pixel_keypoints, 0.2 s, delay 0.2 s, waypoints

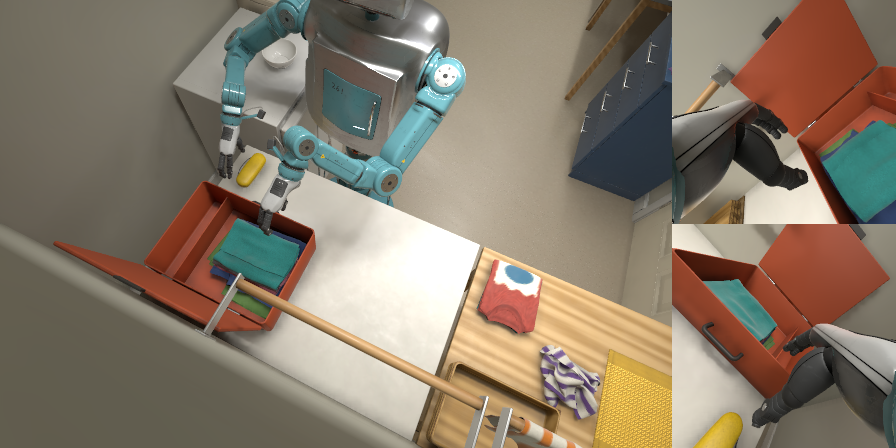R -338 -206 1254, -5 50 87, -30 82 -49, 96, tips 15 -12 123, 21 102 125, 4 106 125. L -163 -17 993, -10 54 83, 45 -72 52, 65, tips 15 -7 124, 21 -87 125, 4 -87 125. Base. Camera 1278, 2 -41 -91

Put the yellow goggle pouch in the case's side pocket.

R396359544409378540394414540t500500501i500503499m500499500 L436448500447472500429507501t500500500i500500500m500499500 B500500500
